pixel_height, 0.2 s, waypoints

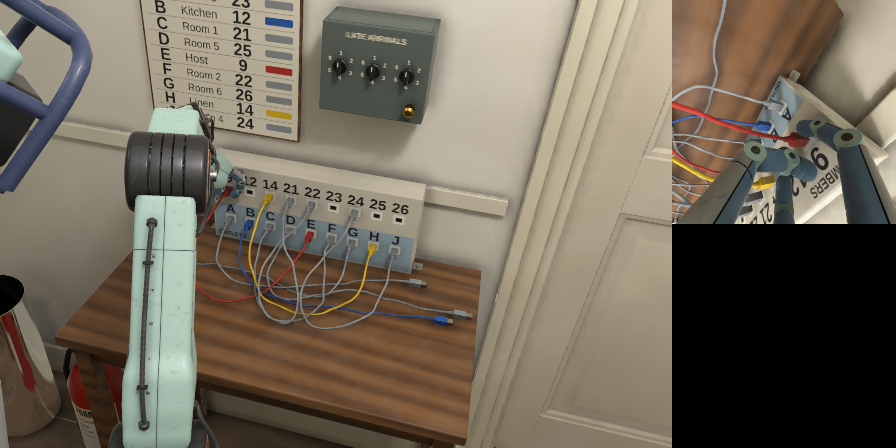R -209 701 1097, 15 87 47, 24 -49 84, 33, tips 0 26 111, 21 13 146, -21 12 147. Base. Camera 843, 3 57 82, 100 -6 0

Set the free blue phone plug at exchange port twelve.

R230193158500503500499t500500500i500500500m500500500 B500500500
